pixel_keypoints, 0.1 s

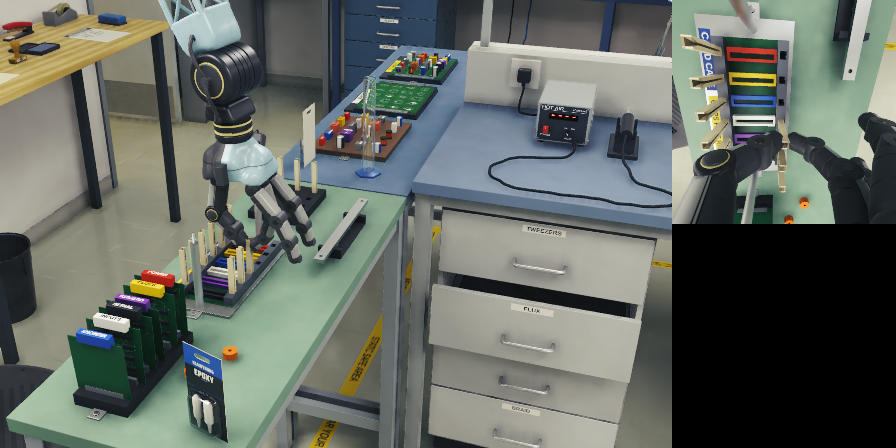R -145 23 1342, 7 90 43, 94 9 -34, 1, tips 0 -12 174, 30 94 176, 0 12 177, -30 95 176. Camera 1470, 0 -89 -46

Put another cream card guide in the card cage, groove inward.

R402420501407520500415521501t500503499i500501500m500494498r500500500
